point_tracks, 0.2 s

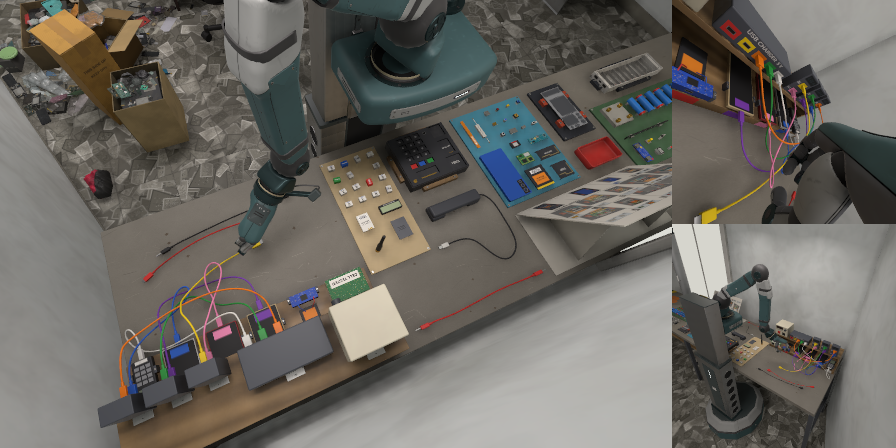R -199 28 794, -38 27 88, -40 82 -42, 9, tips 17 30 106, 18 64 108, 7 43 74. Base. Camera 1690, 3 -38 -93
0: (258.6, 220.9, 0.688)
1: (252.0, 230.1, 0.800)
2: (245.7, 240.5, 0.788)
3: (0.017, 0.030, 0.106)
4: (0.018, 0.064, 0.108)
5: (0.007, 0.043, 0.074)
base: (0.000, 0.000, 0.000)

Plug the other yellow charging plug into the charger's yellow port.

0: (270.4, 214.0, 0.709)
1: (258.0, 221.4, 0.818)
2: (253.1, 232.0, 0.807)
3: (0.018, 0.030, 0.106)
4: (0.017, 0.065, 0.108)
5: (0.007, 0.043, 0.073)
base: (0.000, 0.000, 0.001)
